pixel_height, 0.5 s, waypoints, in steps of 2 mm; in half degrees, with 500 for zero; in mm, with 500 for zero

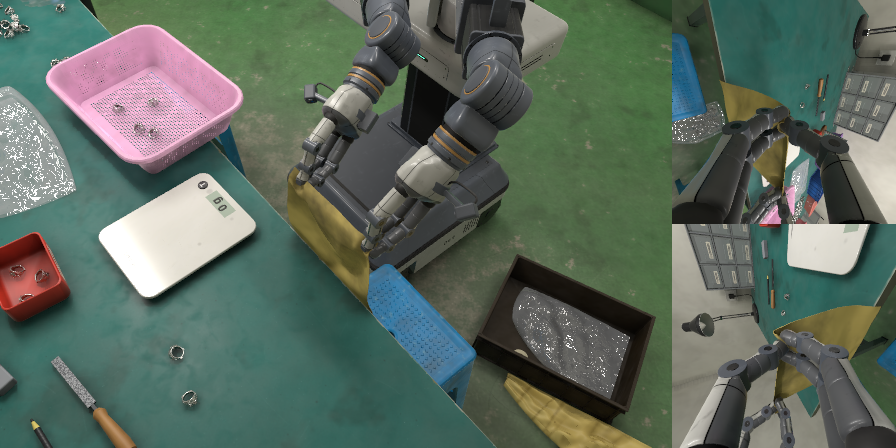R -40 642 553, -53 44 -72, 26 90 36, 0, tips 0 -3 145, 12 4 147, -12 3 146. L 54 637 433, -59 69 -42, -55 -73 -41, 0, tips 0 3 145, 12 -3 148, -12 -3 147. Camera 1561, 1 81 59, 100 -1 0

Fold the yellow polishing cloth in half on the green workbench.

R272212441511511491500t500527481i500478487m500478488 L335280444498498500501t500472481i500525486m500525485
